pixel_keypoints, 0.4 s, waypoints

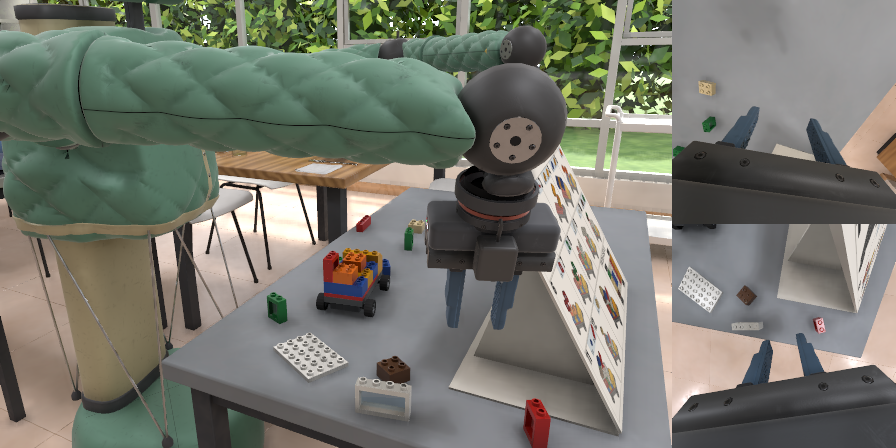R 142 91 539, 2 84 54, 100 3 -8, 34. L 383 -156 1133, 3 95 32, 94 8 -33, 67. Base. Camera 1154, -2 -95 -32

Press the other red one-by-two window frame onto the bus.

R728614521676737526727737531 L681305500 B500500500
